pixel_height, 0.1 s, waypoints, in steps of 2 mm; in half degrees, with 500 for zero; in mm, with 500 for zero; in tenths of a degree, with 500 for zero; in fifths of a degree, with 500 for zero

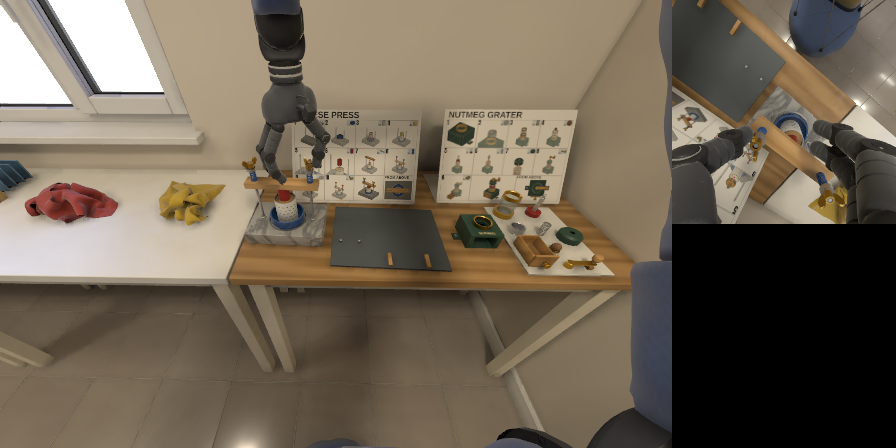R -91 290 515, 0 100 1, -84 0 -54, 76, tips 0 -51 176, 15 47 178, -15 47 178. Base. Head -6 42. Camera 1349, 0 68 74, 100 0 0

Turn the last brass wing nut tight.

R285167529499499500497t500502500i500500500m500500500 B500501500 E502497
